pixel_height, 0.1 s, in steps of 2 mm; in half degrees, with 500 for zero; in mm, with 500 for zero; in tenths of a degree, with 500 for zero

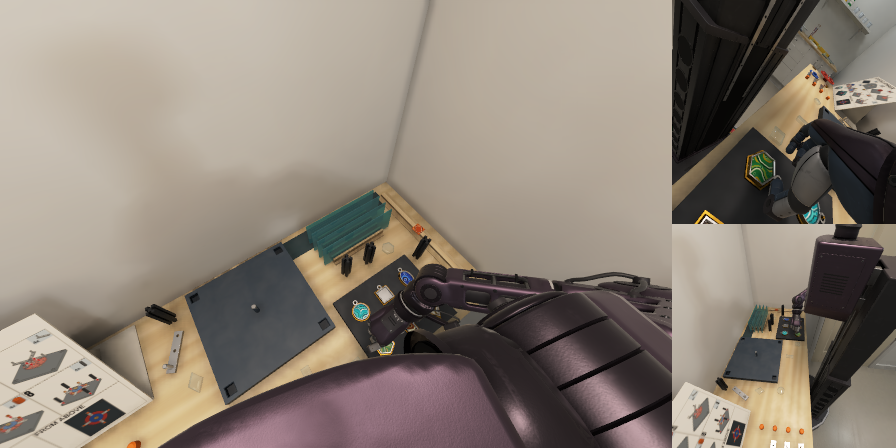R 109 652 99, 0 100 0, -82 0 -57, 23, tips 14 15 91, 13 64 92, 5 37 62, -8 34 55, -18 33 50. Base. Camera 1554, 0 85 53, 100 0 0

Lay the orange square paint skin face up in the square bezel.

R388323456502514501496t500501499i500498499m499500500r500499500l501500500 B500500500
